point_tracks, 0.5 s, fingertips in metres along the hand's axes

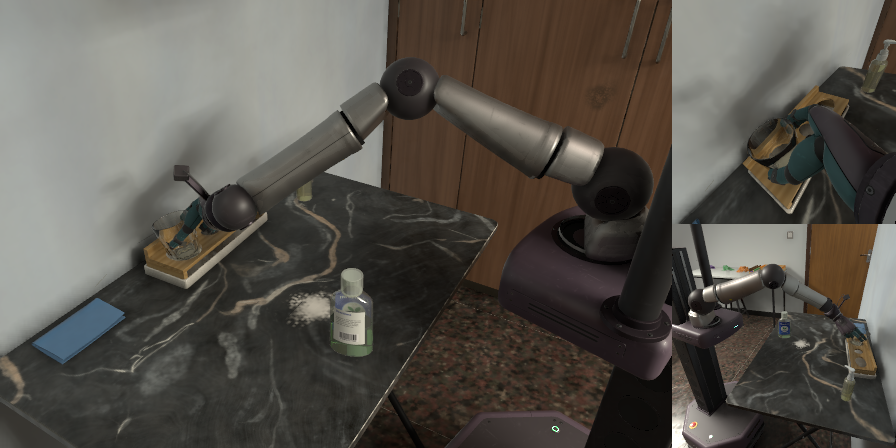R -312 12 1162, -70 54 46, 13 -54 83, 70, tips 12 5 125, 24 93 127, 7 87 125, -10 43 56, -22 41 51. Base. Camera 1483, 0 -84 -54
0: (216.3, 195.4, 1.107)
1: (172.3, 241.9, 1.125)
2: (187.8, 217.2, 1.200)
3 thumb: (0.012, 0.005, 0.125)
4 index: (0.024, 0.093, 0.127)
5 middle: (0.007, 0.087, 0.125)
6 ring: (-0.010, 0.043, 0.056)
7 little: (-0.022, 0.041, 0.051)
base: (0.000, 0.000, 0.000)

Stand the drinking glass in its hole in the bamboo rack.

0: (216.9, 198.1, 1.110)
1: (174.4, 242.2, 1.135)
2: (187.3, 221.5, 1.197)
3 thumb: (0.015, 0.021, 0.124)
5 middle: (0.006, 0.073, 0.123)
6 ring: (-0.010, 0.044, 0.055)
7 little: (-0.021, 0.041, 0.052)
